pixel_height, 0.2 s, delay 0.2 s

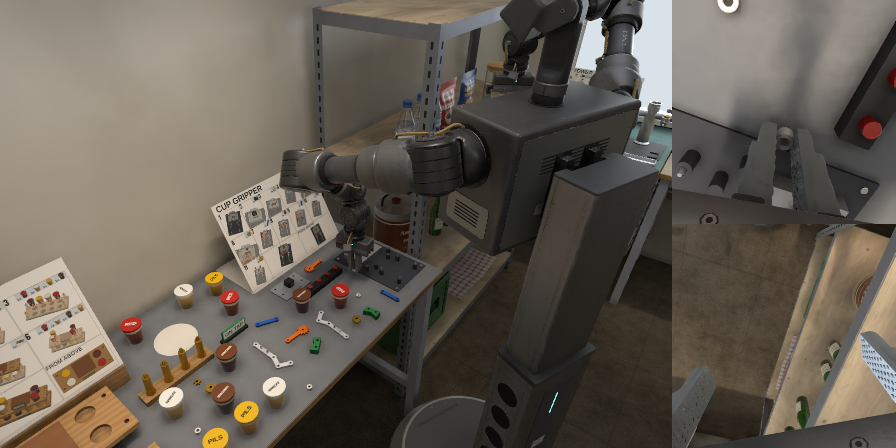R 516 507 1364, 0 100 0, -99 0 17, 110. L 49 941 1166, 0 100 0, -87 1 50, 13. Base. Camera 983, -1 55 83, 100 1 0

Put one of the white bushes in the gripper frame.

R506113477 L355243107500500500494 B500500500
